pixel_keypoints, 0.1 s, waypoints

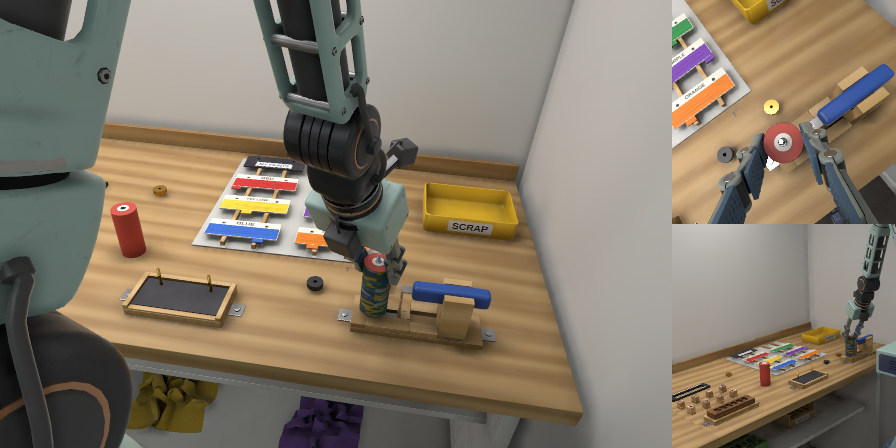R 57 56 668, 21 48 85, 86 32 -39, 39. Base. Camera 541, 4 -81 -58

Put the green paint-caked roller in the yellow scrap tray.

R526492496524547494556565500 B500500500
